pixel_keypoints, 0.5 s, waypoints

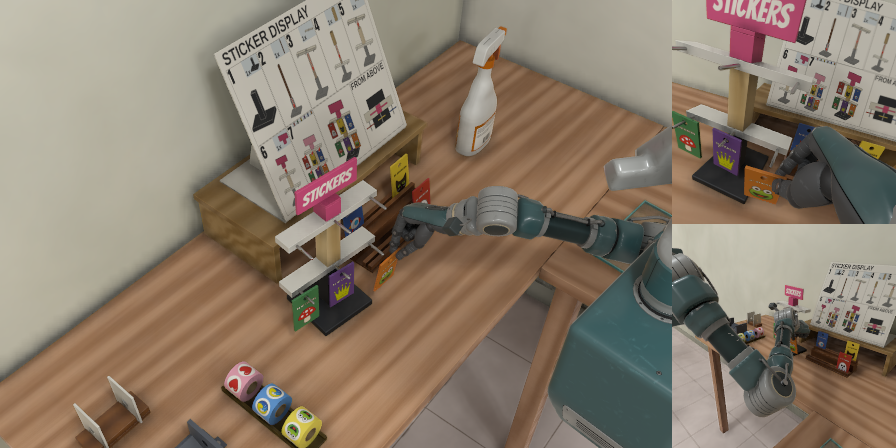R 119 50 1439, -44 72 55, -65 -67 35, 0, tips 15 39 125, 17 54 126, 7 43 69, -9 42 61, -21 41 55. Base. Camera 1209, -1 -70 -72

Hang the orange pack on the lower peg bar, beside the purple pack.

R588465505560538504554527505t501507498i501492498m500500500r500500500l500500500 B500500500
